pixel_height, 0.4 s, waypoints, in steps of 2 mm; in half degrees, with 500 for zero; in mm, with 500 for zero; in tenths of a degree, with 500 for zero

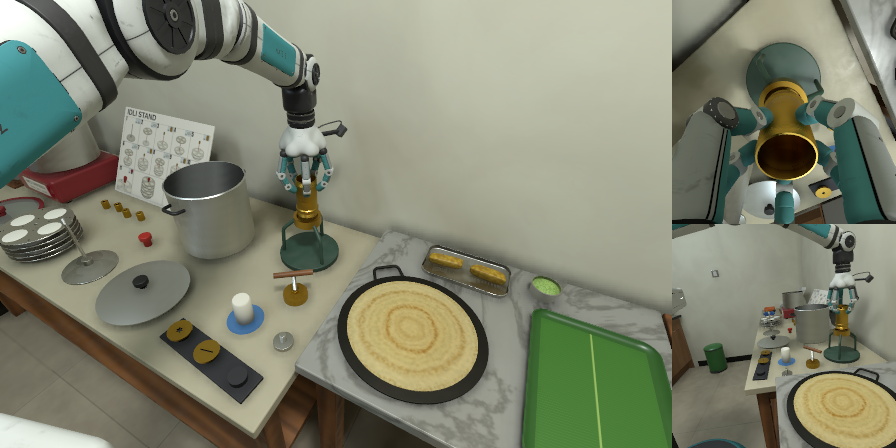R -75 401 708, 0 100 0, -46 0 -89, 46, tips 0 -30 147, 30 -11 147, 19 26 147, -17 25 147, -28 -9 146. Base. Camera 1383, 0 59 81, 100 0 0

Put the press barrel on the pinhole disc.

R304185489500501500485t500514494i481515490m492478490r511485492l514504494
